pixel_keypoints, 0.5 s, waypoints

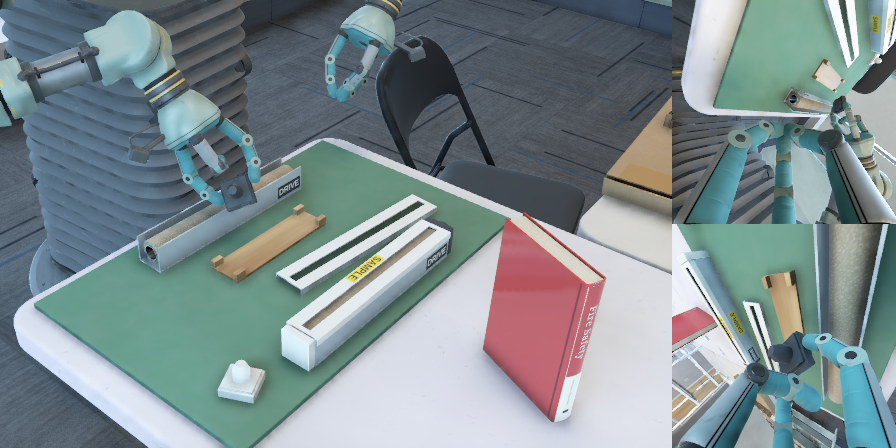R -148 -55 1170, 53 80 26, -9 -26 96, 47, tips 0 28 102, 30 15 149, -29 15 149. L 7 -226 1370, -45 89 -3, 45 20 -87, 0, tips 0 7 146, 7 -4 147, -6 -4 147. Camera 727, 2 -82 -57

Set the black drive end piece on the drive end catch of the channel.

R397294554433403581440379560i492499498m508499499 L535207500507301499500300502t500497499i496502497m505503498
